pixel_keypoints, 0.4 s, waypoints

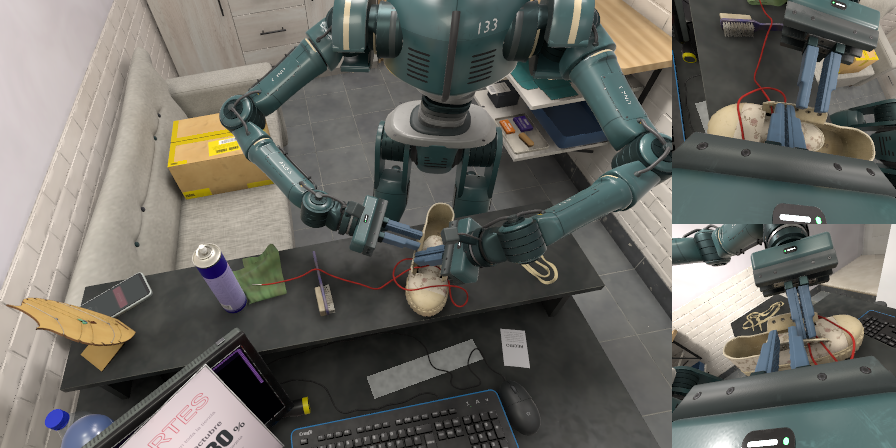R 158 32 841, 95 30 -4, -29 85 -44, 14. L 172 68 833, -61 20 77, 27 -86 44, 2. Base. Camera 785, -9 -61 -79

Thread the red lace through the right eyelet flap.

R521496502579512502575534502 L643537491590544491589556494 B500500500
